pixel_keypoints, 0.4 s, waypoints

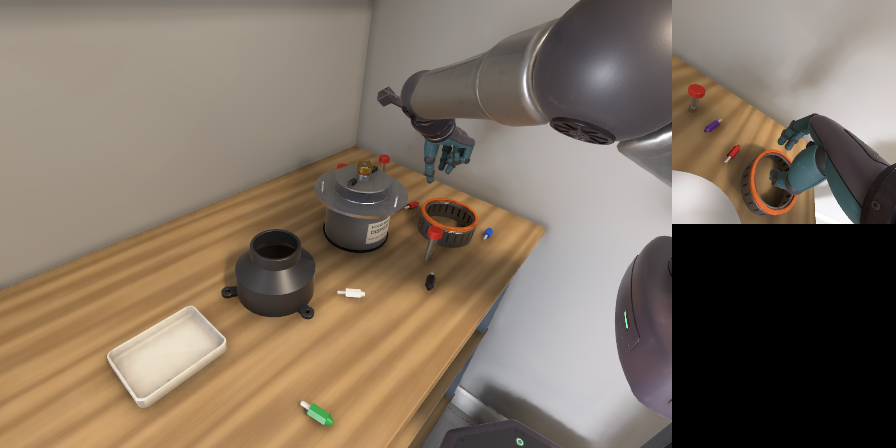R 219 -112 782, 4 74 67, 72 -49 50, 38, tips 15 20 124, 23 73 125, 6 73 125, -10 40 66, -22 39 59. Base. Camera 483, 8 -81 -58

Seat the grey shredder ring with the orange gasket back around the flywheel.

R634381556617459556625433564t500500500i500500500m500500500r500500500l501500500 B500500500
